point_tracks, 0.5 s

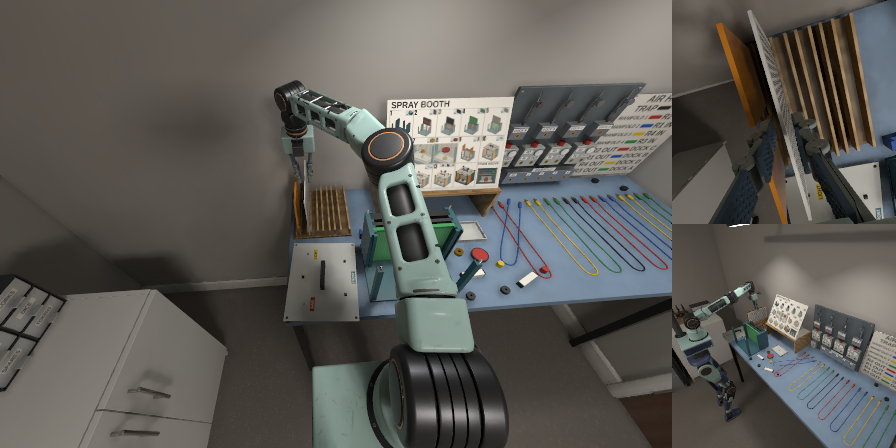R -112 -169 864, 2 57 82, 100 -7 3, 22. Base. Head -5 49. Camera 728, 0 -66 -75
0: (298.7, 147.4, 0.766)
1: (297.5, 175.8, 0.864)
2: (309.3, 175.0, 0.865)
base: (0.000, 0.000, 0.000)
head: (-0.079, 0.848)

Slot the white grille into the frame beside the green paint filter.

0: (298.6, 147.4, 0.766)
1: (300.5, 175.6, 0.864)
2: (306.2, 175.3, 0.865)
head: (-0.076, 0.846)
